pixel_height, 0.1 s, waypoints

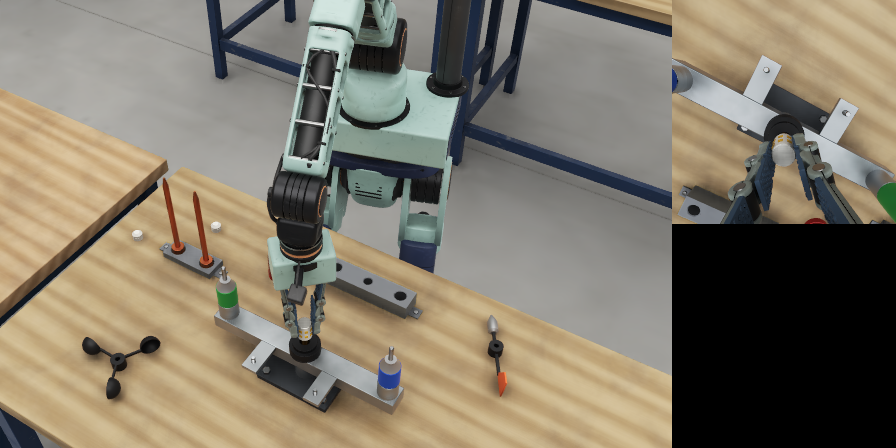R -51 1026 800, 0 100 0, -98 0 -21, 23. Base. Camera 1173, 0 71 71, 100 0 0

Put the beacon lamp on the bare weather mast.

R305331121500500500491 B500500500
